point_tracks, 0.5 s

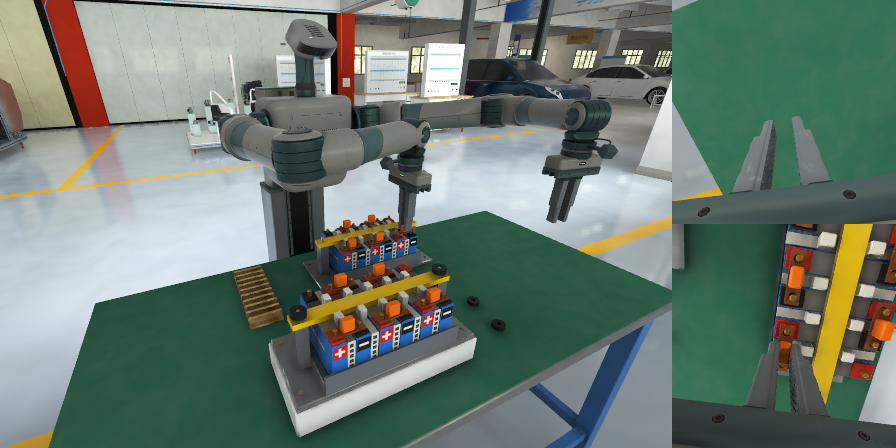R 199 3 939, 2 90 43, -42 -38 82, 13. L 593 -19 876, 2 91 42, -97 12 -22, 21. Base. Camera 538, -2 -91 -42
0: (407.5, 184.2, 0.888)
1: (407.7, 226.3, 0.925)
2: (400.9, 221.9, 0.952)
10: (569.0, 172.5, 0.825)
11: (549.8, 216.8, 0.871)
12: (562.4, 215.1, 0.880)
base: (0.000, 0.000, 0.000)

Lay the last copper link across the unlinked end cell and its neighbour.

0: (407.4, 187.2, 0.891)
1: (406.3, 228.1, 0.934)
2: (402.1, 225.4, 0.950)
10: (569.0, 172.5, 0.825)
11: (549.8, 216.9, 0.871)
12: (562.6, 215.1, 0.880)
